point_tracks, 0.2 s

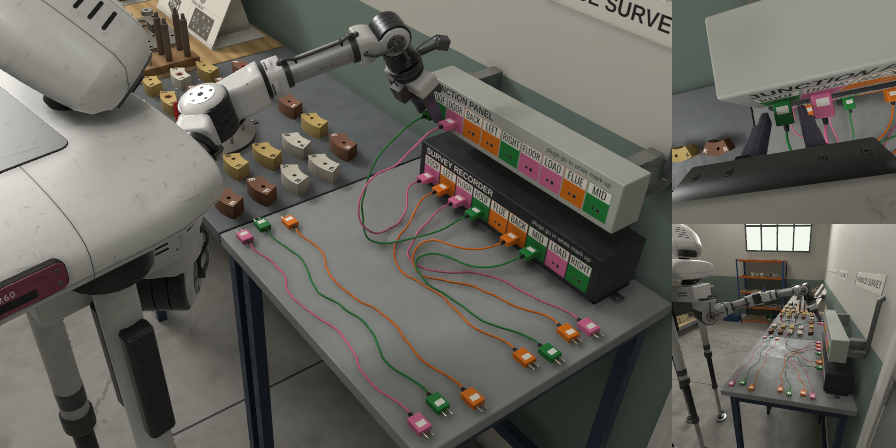R 191 -233 1523, 41 52 75, 57 50 -65, 38. Base. Camera 941, 0 -80 -60
0: (407.9, 70.9, 1.433)
1: (418.5, 104.5, 1.542)
2: (436.7, 115.7, 1.504)
base: (0.000, 0.000, 0.000)

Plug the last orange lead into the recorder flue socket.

0: (405.7, 67.1, 1.421)
1: (416.8, 101.3, 1.530)
2: (434.9, 112.6, 1.492)
